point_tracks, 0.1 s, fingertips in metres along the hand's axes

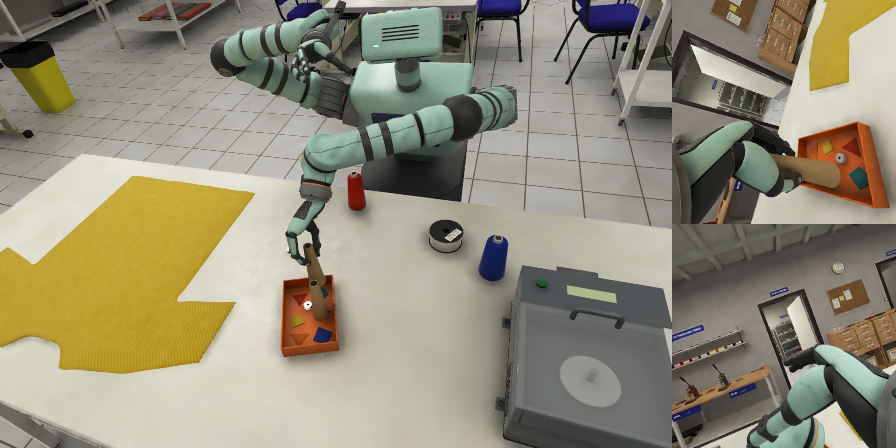R -16 -288 790, 55 71 -45, -79 27 -54, 81, tips 13 -10 103, 18 89 104, 3 90 105. L -52 65 848, 28 88 39, 68 -47 57, 18, tips 12 -24 104, 20 -54 106, 5 -54 105. Camera 1563, -11 -73 -68
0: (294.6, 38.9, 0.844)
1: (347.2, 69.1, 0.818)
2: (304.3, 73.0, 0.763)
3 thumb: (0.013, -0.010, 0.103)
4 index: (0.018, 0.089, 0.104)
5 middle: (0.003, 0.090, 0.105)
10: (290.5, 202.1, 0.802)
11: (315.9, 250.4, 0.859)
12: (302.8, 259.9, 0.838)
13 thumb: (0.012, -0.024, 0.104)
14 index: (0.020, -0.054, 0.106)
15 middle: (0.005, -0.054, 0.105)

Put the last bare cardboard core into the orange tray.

0: (295.0, 38.9, 0.844)
1: (347.6, 69.2, 0.817)
2: (304.8, 72.9, 0.762)
10: (290.5, 205.6, 0.808)
11: (313.2, 255.3, 0.861)
12: (305.3, 260.9, 0.848)
13 thumb: (0.013, -0.033, 0.102)
14 index: (0.019, -0.049, 0.104)
15 middle: (0.005, -0.049, 0.104)
